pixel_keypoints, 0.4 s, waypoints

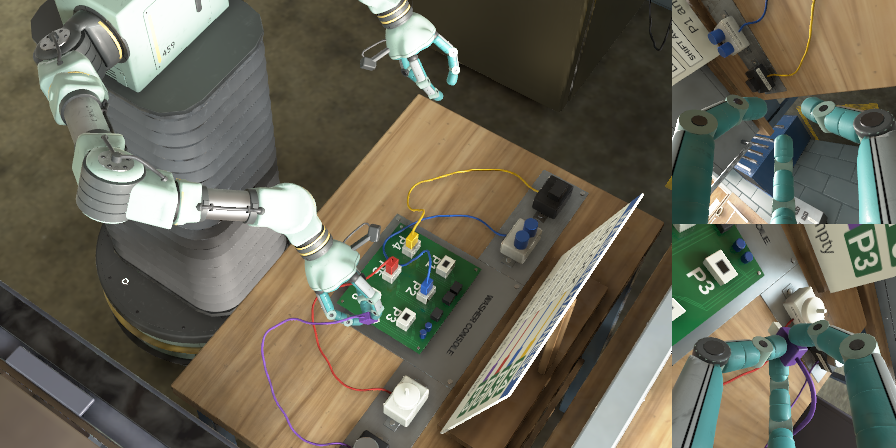R 51 150 1761, 53 74 42, -20 59 -78, 10, tips 0 -6 140, 16 4 144, -16 3 144. L 189 -254 1934, 51 73 45, -63 -4 78, 35, tips 0 26 147, 22 -13 147, -21 -13 147. Base. Camera 1701, -2 -53 -84

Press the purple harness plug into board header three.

R517536513550608514557614515t500503499i469492479m532493479 L569214500591294499610292501t500500500i501500500m500500500 B500500500
